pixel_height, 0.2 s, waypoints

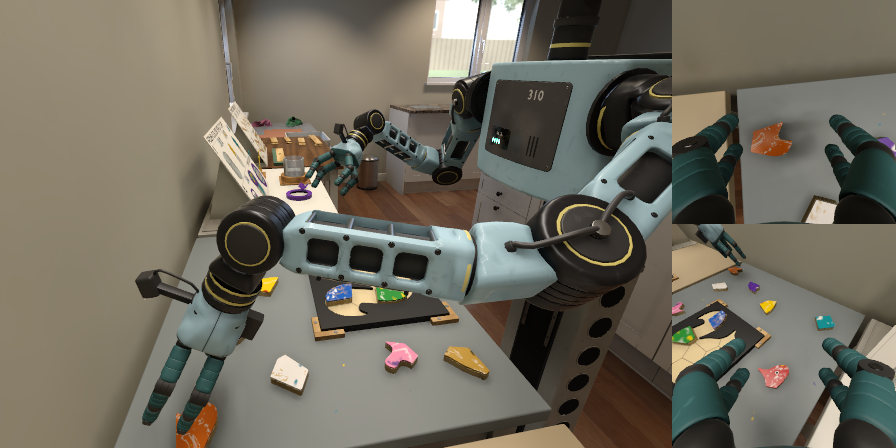R -22 262 848, -52 57 -63, -77 0 64, 79, tips 19 -48 131, 19 48 131, -19 48 131, -19 -48 131. L -184 346 313, -48 88 -3, -7 -1 100, 94, tips 19 55 131, 19 -55 131, -19 -55 131, -19 55 131. Base. Camera 422, 0 41 91, 100 -1 0

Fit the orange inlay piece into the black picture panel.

R326181161500500500501t500500500i500500500m500500500r500499500 L181398058500498500501t500500500i500499500m500499500r500500500 B500500500
